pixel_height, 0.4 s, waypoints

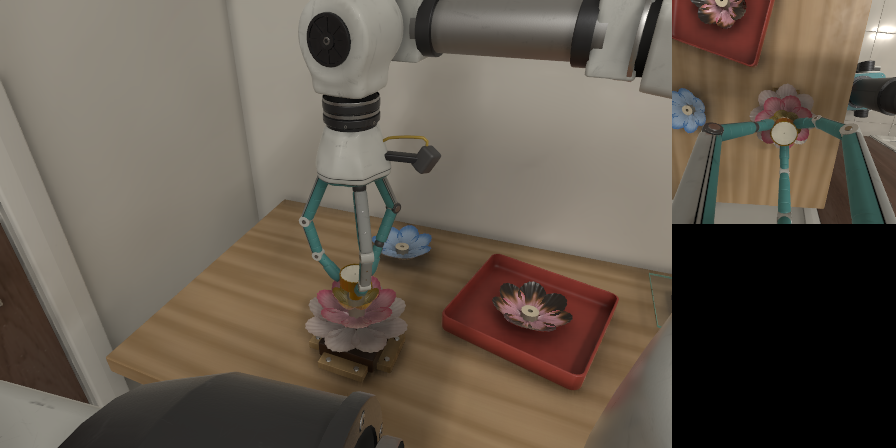R 9 367 470, 0 100 0, -77 0 -64, 34, tips 0 -23 198, 20 11 198, -20 12 198. Camera 487, -2 52 85, 100 4 0

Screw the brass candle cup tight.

R355276120500532500486t500517495i474489491m524482490
